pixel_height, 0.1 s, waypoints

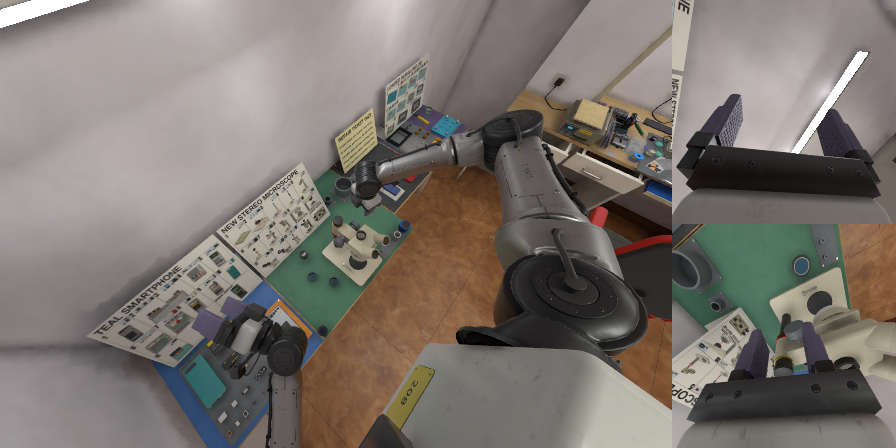R 102 680 420, 7 100 7, 55 2 -84, 43. L -255 514 50, -90 -16 41, -1 -93 -37, 94. Base. Camera 972, 0 89 46, 100 0 0

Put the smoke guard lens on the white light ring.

R369216202496537507525 L216311458501501500500 B500500500
